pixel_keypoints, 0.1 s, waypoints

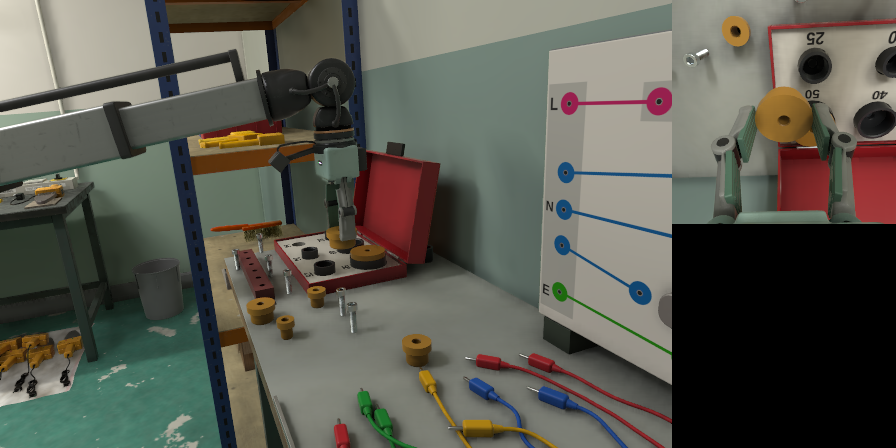R 9 5 758, 8 96 26, -32 -22 92, 50. Camera 310, -8 -96 -26

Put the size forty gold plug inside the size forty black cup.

R501392570512499576502487559
